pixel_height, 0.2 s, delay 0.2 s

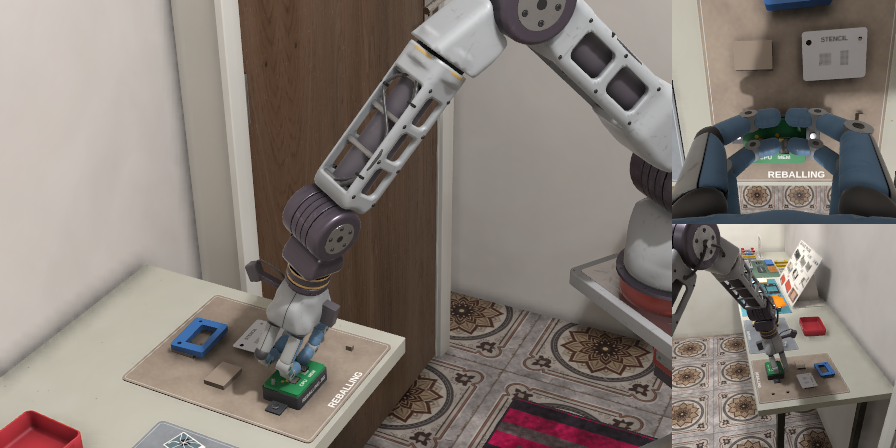R -104 939 1263, -24 96 12, 47 1 88, 4, tips 18 -10 129, 18 9 129, -18 11 130, -18 -12 130. Camera 970, -2 49 87, 100 4 0

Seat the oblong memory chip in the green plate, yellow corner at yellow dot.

R286363028500500500501t500500500i500500500m500497499r500502498
